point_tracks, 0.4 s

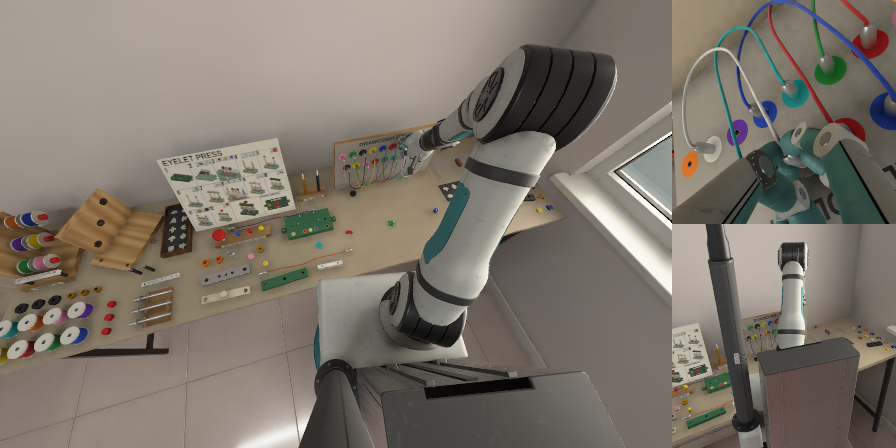R 277 -288 888, -16 -12 98, -21 -97 -15, 33, tips 0 28 100, 7 -1 144, 13 17 146, -11 22 149, -8 -1 145. Base. Camera 837, 0 -48 -88
0: (421.1, 143.5, 0.770)
1: (406.1, 157.3, 0.892)
2: (403.8, 143.6, 0.884)
3: (0.000, 0.028, 0.100)
4: (0.007, -0.001, 0.144)
5: (0.013, 0.017, 0.146)
6: (-0.011, 0.022, 0.149)
7: (-0.008, -0.001, 0.145)
base: (0.000, 0.000, 0.000)

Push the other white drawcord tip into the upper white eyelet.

0: (420.5, 139.6, 0.770)
1: (405.7, 154.6, 0.891)
2: (403.5, 142.0, 0.886)
3: (0.000, 0.028, 0.101)
4: (-0.010, 0.004, 0.131)
5: (0.010, 0.016, 0.148)
6: (-0.012, 0.018, 0.148)
7: (0.011, 0.003, 0.131)
